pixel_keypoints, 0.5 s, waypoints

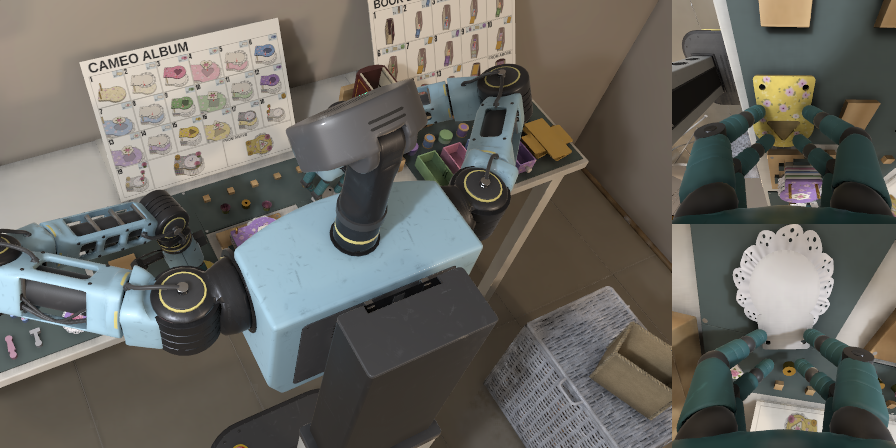R -26 -79 1518, -19 52 83, -72 51 -48, 37, tips 19 -25 131, 19 28 132, -19 20 130, -19 -20 130. L -278 98 1353, 6 51 86, -46 -75 48, 38, tips 19 27 132, 19 -27 132, -19 -18 131, -19 18 131. Base. Camera 1204, 12 -59 -80

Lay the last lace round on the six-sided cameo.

R496392492492435490480449495t500511497i500482495m500492497r500508497 L342524494353556492361582497t500486496i500520495m500513495r500487495 B500500500
